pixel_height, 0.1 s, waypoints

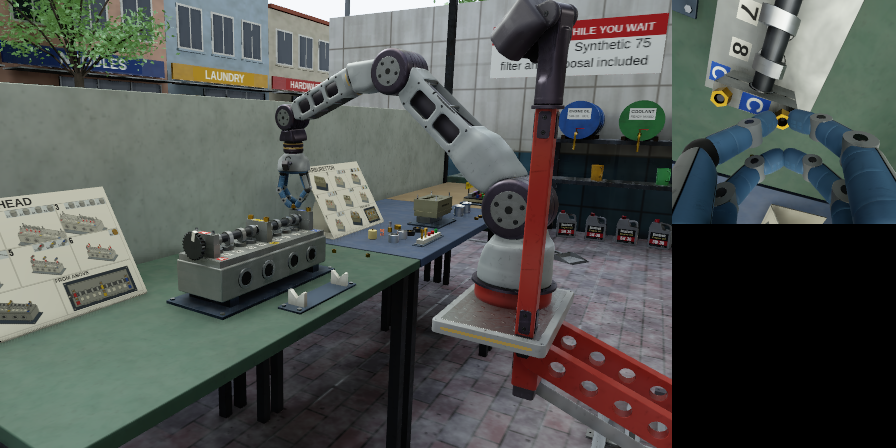R -121 240 1495, 2 100 6, -98 1 19, 7, tips 18 -12 146, 18 11 146, -18 5 144, -18 -6 144. Base. Camera 441, 0 20 98, 100 -2 0

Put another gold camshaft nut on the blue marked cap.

R298202199500609499493t500514494i500478489m500485492r500515492 B500500500
